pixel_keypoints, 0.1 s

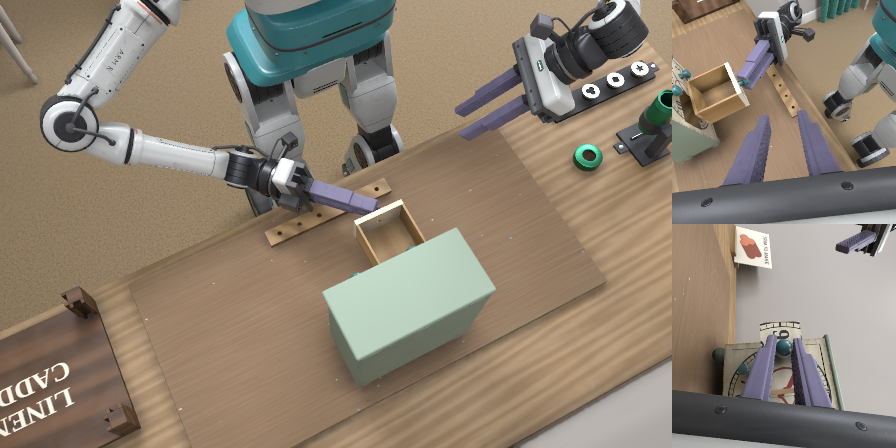R 60 -28 1117, 92 29 -28, -18 -31 -93, 20. L 213 -167 1045, -66 38 65, -11 -90 41, 35. Base. Camera 1147, -1 -42 -91

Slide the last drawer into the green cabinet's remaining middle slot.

R475450501539480491537474507 L692287500626324500633366500 B500500500
